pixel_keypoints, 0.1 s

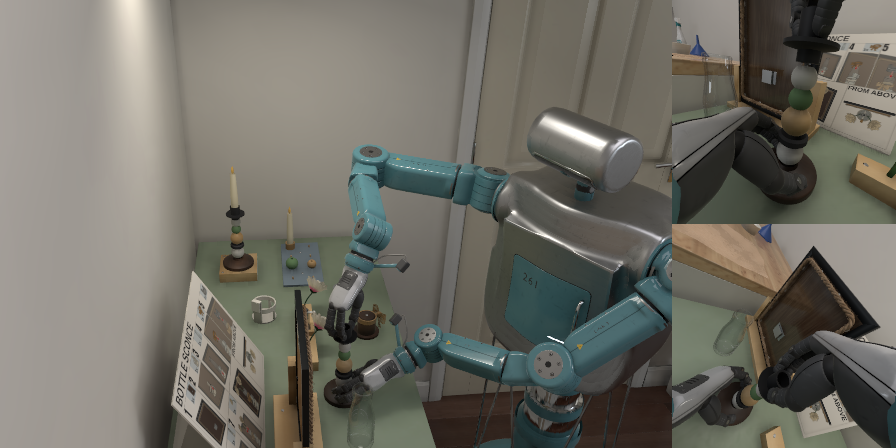R 21 231 1407, -1 87 49, -64 37 -67, 21, tips 15 28 124, 24 64 125, 6 65 125. L 19 370 1482, -74 40 54, 45 -32 84, 54, tips 16 -12 125, 21 -81 125, 4 -81 125. Base. Camera 1068, 2 -88 -48

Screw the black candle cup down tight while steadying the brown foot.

R509588501513654494502658507t501510498i499494498m500497498 L548722502515730504500758500t491503500i500500500m499502500 B500500500
